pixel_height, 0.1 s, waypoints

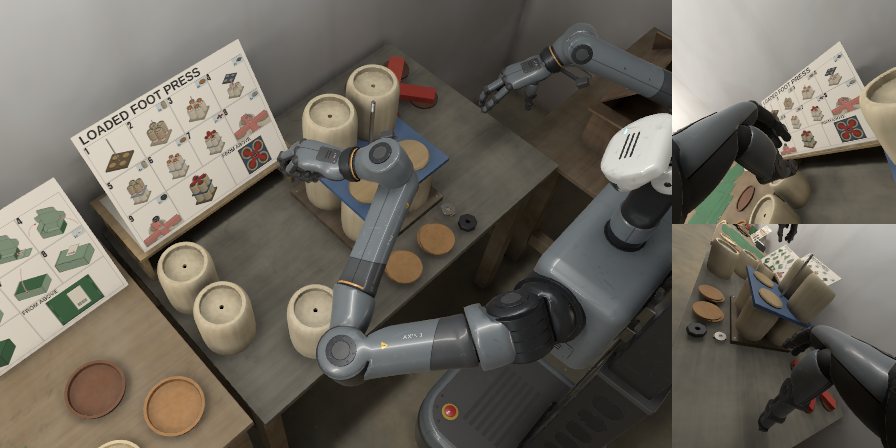R 420 1198 1102, -17 98 -2, -98 -17 -13, 96, tips 17 -13 122, 29 107 123, 6 107 124, -13 40 66. L -72 1060 797, -43 89 15, 85 46 -28, 29, tips 17 -24 124, 26 -70 125, 6 -70 125, -13 -40 67. Base. Camera 1399, 0 84 53, 100 0 0

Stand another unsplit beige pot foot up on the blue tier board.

R505104201t500500500i500501500m500500500r500500500 L277213293500483500501t500499500i500500500m500500500r500500500 B500500500
